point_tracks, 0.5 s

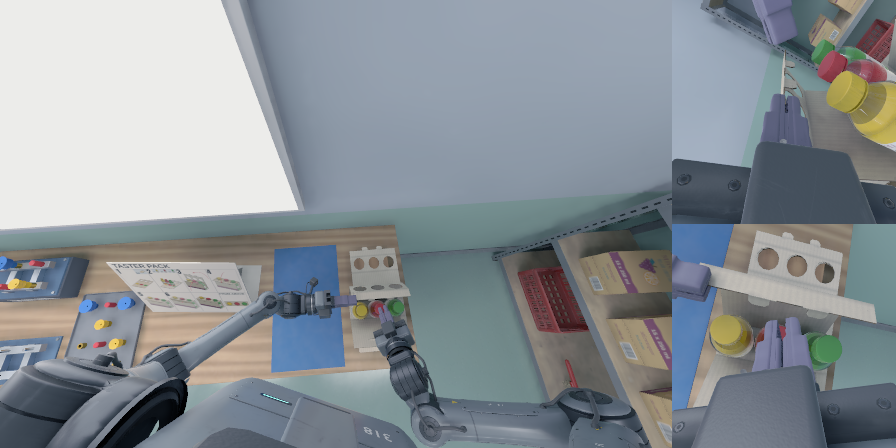R 152 277 706, -7 -37 93, 89 -44 -11, 6. L 57 255 746, 100 -8 3, 3 63 78, 1. Base. Head 15 69. Camera 971, 0 -36 -93
0: (395.4, 344.1, 0.595)
1: (379.5, 312.6, 0.708)
2: (387.0, 309.3, 0.705)
10: (316.1, 302.6, 0.743)
11: (351.9, 300.5, 0.754)
12: (352.1, 298.3, 0.738)
base: (0.000, 0.000, 0.000)
head: (0.269, 1.201)

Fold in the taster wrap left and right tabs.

0: (400.3, 371.4, 0.585)
1: (383.5, 332.9, 0.694)
2: (388.2, 329.2, 0.689)
10: (317.0, 310.9, 0.747)
11: (352.6, 307.5, 0.760)
12: (353.1, 308.6, 0.740)
head: (0.271, 1.200)
